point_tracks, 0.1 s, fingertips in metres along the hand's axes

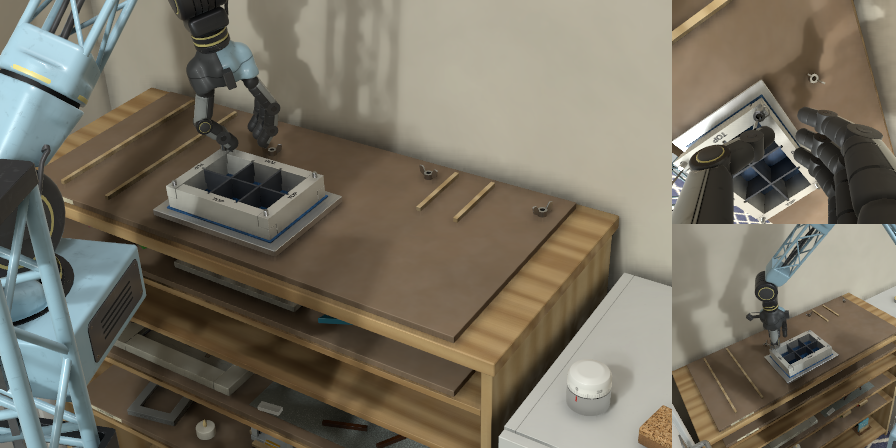R -160 -155 1932, 23 79 57, 91 -38 16, 26, tips 0 -24 175, 30 25 178, 0 26 178, -30 25 178. Camera 1010, -6 -84 -54
0: (222.1, 72.9, 1.863)
1: (229.5, 137.9, 1.928)
2: (254.4, 128.0, 1.936)
3 thumb: (0.000, -0.024, 0.175)
4 index: (0.030, 0.025, 0.178)
5 middle: (0.000, 0.026, 0.178)
6 ring: (-0.030, 0.025, 0.178)

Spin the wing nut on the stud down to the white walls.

0: (209.6, 73.8, 1.866)
1: (216.8, 139.0, 1.931)
2: (242.9, 128.6, 1.939)
3 thumb: (0.000, -0.027, 0.176)
6 ring: (-0.030, 0.025, 0.177)
